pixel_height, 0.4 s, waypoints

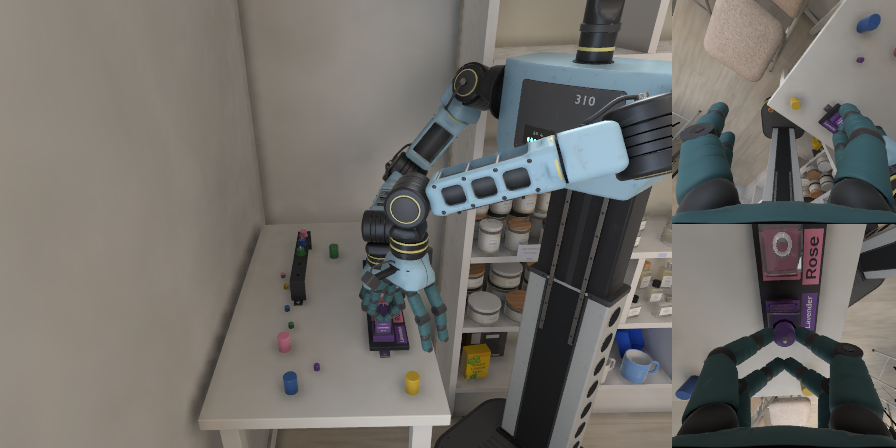R 80 648 809, 3 100 0, 100 -3 -3, 16, tips 18 -15 130, 19 17 131, -19 6 127, -19 -6 127. L 99 499 606, 0 100 0, -59 0 81, 112, tips 19 66 131, 19 -66 131, -19 -66 131, -19 66 131. Base. Camera 741, -2 46 89, 100 4 0

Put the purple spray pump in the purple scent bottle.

R378311092500565500487t500501500i500498499m500500500r500500500 L405317242500500500500 B500500500
